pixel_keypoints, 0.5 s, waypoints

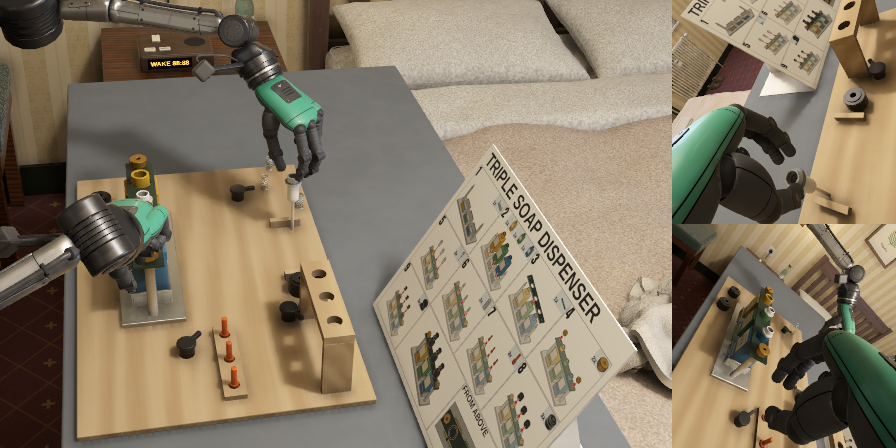R -244 54 1146, 3 63 78, -4 -77 63, 24, tips 15 28 125, 23 66 125, 7 67 125, -10 40 66, -22 39 60. L -69 -88 1492, 2 86 51, -80 -30 53, 27, tips 15 -26 124, 24 -68 125, 7 -68 125, -10 -41 65, -21 -40 59. Base. Camera 902, 4 -82 -56

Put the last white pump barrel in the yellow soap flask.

R274469500294585501297546499t500500500i500500500m500500500r500500500l500500500 L451321505444420504466431506t500498501i500502500m500502500r500500500l500500500 B500500499
